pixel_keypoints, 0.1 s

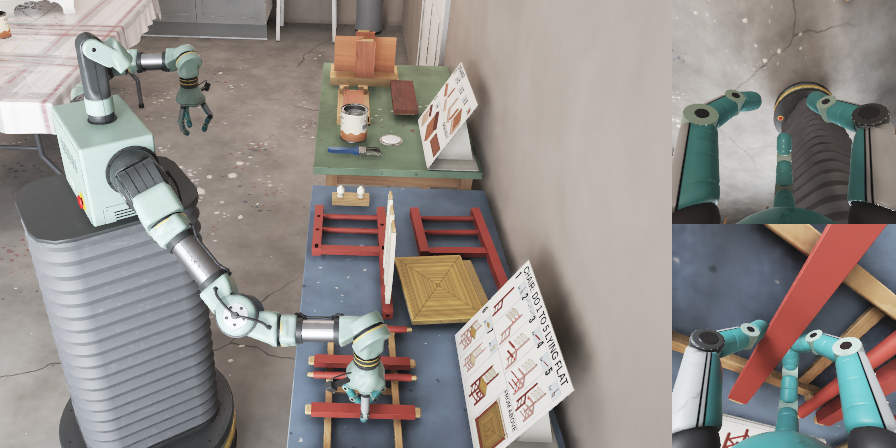R 64 426 1554, -2 83 55, 2 -55 83, 19, tips 0 -26 146, 6 12 140, -6 12 140. L -478 -324 2248, -3 83 56, 100 1 4, 53, tips 0 34 147, 30 -17 146, -30 -17 146. Base. Camera 1244, 2 -83 -56

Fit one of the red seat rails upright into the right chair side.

R529717500527778504526766496t500532483i482481484m518481484 L354305500369355500345355500t500500500i500500500m500500500 B500500500
